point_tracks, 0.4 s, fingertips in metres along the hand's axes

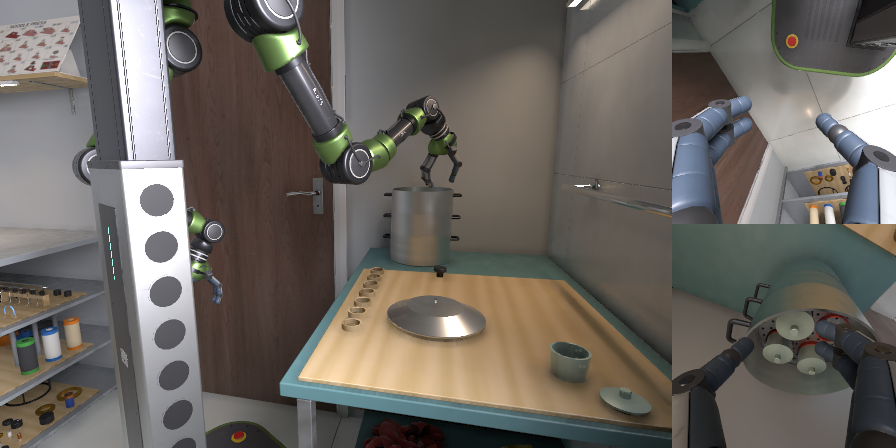R 339 -143 1208, 7 90 43, -97 17 -19, 61, tips 0 -39 145, 12 39 147, -12 39 147. L -419 253 1184, 12 95 28, -70 28 -65, 64, tips 0 41 145, 12 -40 146, -12 -40 146. Base. Camera 1163, -1 -98 -18
0: (441.6, 142.1, 1.157)
1: (451.0, 177.2, 1.216)
2: (428.1, 180.7, 1.201)
3 thumb: (0.000, -0.039, 0.145)
4 index: (0.012, 0.039, 0.147)
5 middle: (-0.012, 0.039, 0.147)
10: (194.4, 268.1, 1.151)
11: (190.3, 308.5, 1.156)
12: (214.9, 297.5, 1.211)
13 thumb: (0.000, 0.041, 0.145)
14 index: (0.012, -0.040, 0.146)
15 middle: (-0.012, -0.040, 0.146)
base: (0.000, 0.000, 0.000)

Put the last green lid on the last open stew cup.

0: (458.4, 142.8, 1.053)
1: (469.2, 175.6, 1.129)
2: (441.0, 175.3, 1.149)
3 thumb: (0.000, -0.040, 0.145)
4 index: (0.012, 0.038, 0.147)
10: (194.5, 268.1, 1.150)
11: (190.3, 308.6, 1.156)
12: (215.0, 297.5, 1.211)
